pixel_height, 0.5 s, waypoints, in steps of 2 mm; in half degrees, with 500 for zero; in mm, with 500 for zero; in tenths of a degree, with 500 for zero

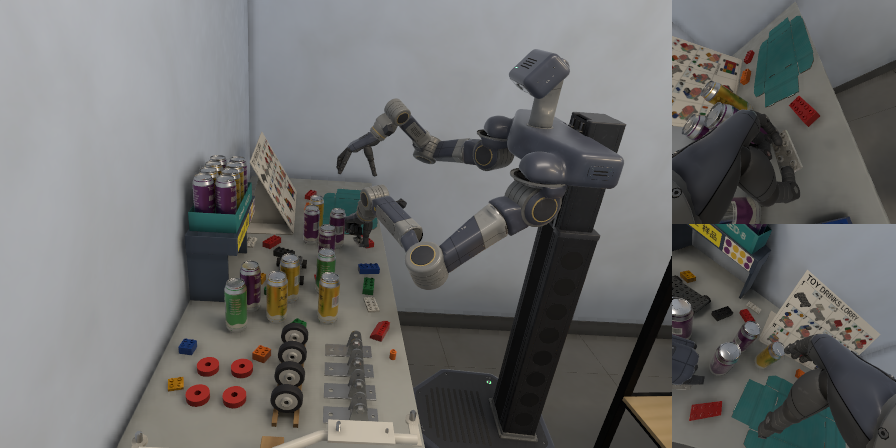R 103 502 1529, 0 100 0, -100 0 8, 96, tips 15 -12 123, 21 106 124, 4 106 125, -13 107 122, -28 104 102. L 125 696 1378, 0 100 0, 28 0 -96, 19, tips 17 -23 107, 17 -70 108, 6 -44 64, -10 -41 57, -22 -41 51. Base. Camera 1568, 3 42 91, 100 -6 0

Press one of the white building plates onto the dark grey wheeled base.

R356171533500500500500 L348210496500458500485t500498499i501504498m500500502r500499501l501500500
